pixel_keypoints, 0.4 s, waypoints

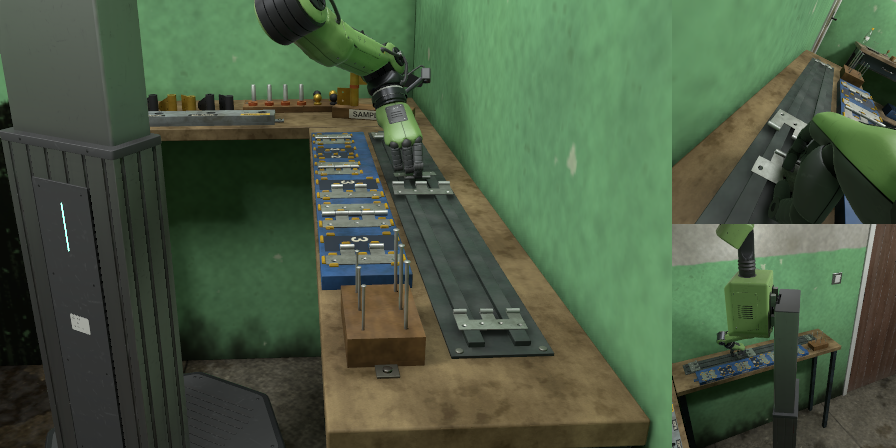R 145 -86 1291, 19 91 38, 8 37 -93, 7, tips 17 31 107, 18 61 108, 6 43 68, -10 40 59. Base. Camera 406, 0 -93 -37

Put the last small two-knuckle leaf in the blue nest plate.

R566321492577413491580417496t500503498i500496498m500501496r500502498 B500500500
